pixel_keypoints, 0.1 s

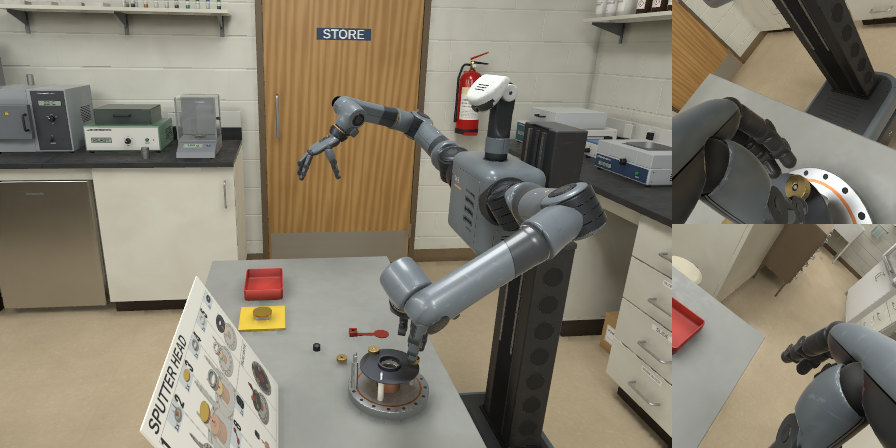R -53 -158 1656, -2 94 33, -99 1 -10, 96, tips 17 -13 122, 29 106 123, 6 107 125, -18 107 121. L 161 255 1033, -4 94 33, -32 30 -90, 28, tips 17 -25 124, 25 -69 125, 6 -69 125, -13 -40 67. Base. Camera 681, 2 -95 -33

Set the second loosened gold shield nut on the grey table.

R483372500500426500465427500 L582607501570691509584680494t500500500i500500500m500500500r500500500 B500500500
